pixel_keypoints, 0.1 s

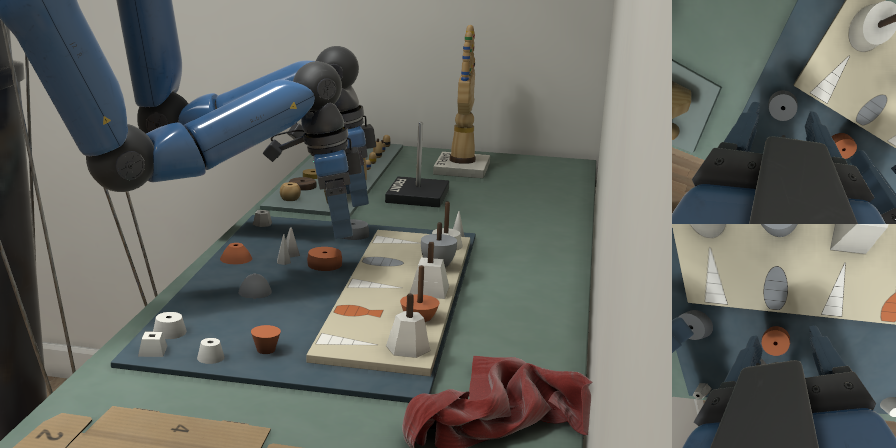R 8 -4 1660, 17 93 33, 6 32 -94, 69. L 36 -56 1828, 16 93 34, 13 32 -94, 67. Base. Camera 1382, 1 -95 -32

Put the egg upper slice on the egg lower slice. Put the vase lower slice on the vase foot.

R480386510490478510496505510 L509354500 B500500500
